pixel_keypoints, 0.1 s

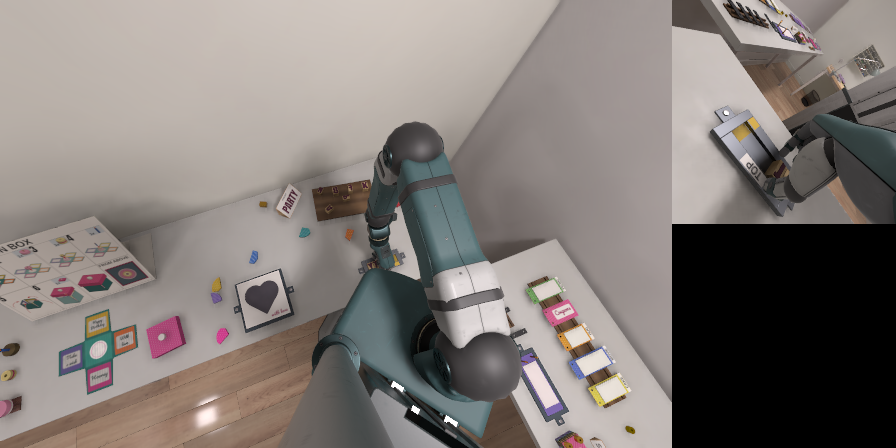R 155 144 967, -17 39 91, 44 85 -28, 23, tips 15 20 124, 15 73 125, 7 43 72. Base. Head 31 69. Camera 984, 0 -36 -93

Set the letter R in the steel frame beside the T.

R554541486539550486544562489t500504500i500496500m500501502 B500500500
